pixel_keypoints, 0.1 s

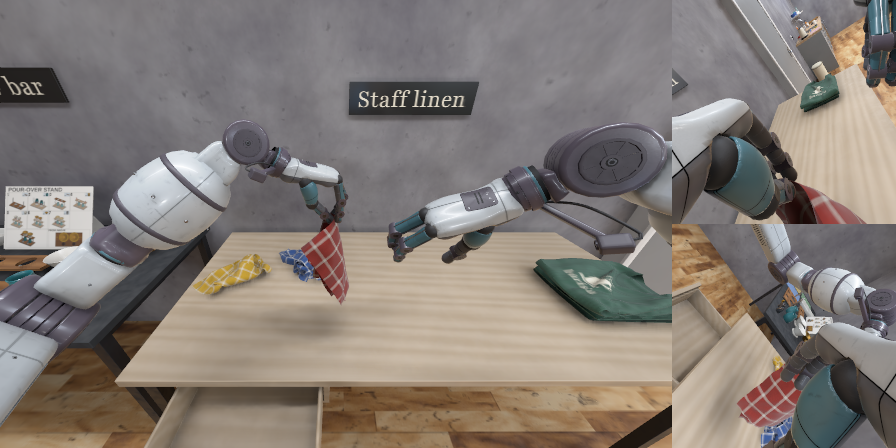R 169 56 427, -14 59 80, -99 -11 -9, 80, tips 21 8 153, 30 108 155, 6 108 155. L -10 -20 564, 25 79 56, -91 39 -15, 0, tips 22 -52 152, 31 -69 155, 6 -65 153. Base. Head 0 29. Camera 1474, 0 -88 -48

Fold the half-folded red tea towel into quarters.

R624484500613546500561539499t500500500i500499500m500500500 L479425495492490501499485502t505467484i497527487m501509496 B500500500
